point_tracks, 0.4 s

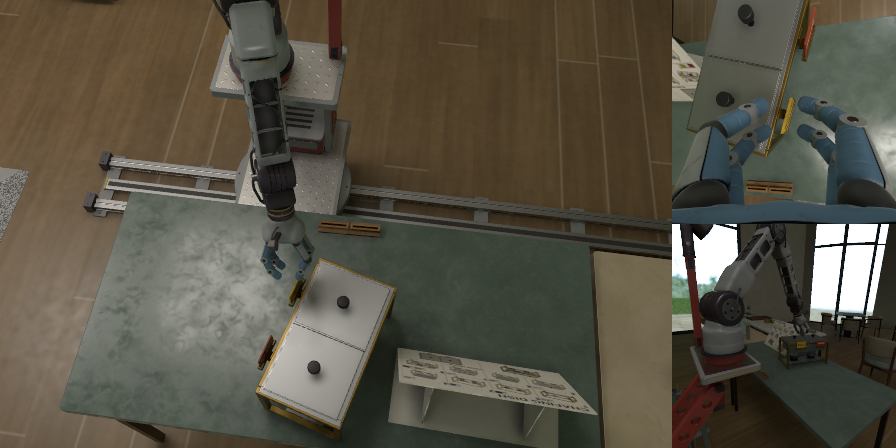R -106 104 1419, 8 83 55, -98 -3 20, 32, tips 18 -24 147, 18 23 147, -18 23 146, -18 -23 147. Base. Camera 1607, 0 -46 -89
0: (282.2, 224.8, 1.353)
1: (299.8, 268.7, 1.413)
2: (278.2, 267.7, 1.424)
3: (0.018, -0.024, 0.147)
4: (0.018, 0.023, 0.147)
5: (-0.018, 0.023, 0.146)
6: (-0.018, -0.023, 0.147)
base: (0.000, 0.000, 0.000)

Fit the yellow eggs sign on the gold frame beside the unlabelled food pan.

0: (264.0, 219.1, 1.356)
1: (280.1, 268.5, 1.399)
2: (254.1, 267.4, 1.406)
3: (0.018, -0.027, 0.147)
4: (0.018, 0.028, 0.147)
5: (-0.018, 0.028, 0.146)
6: (-0.018, -0.028, 0.147)
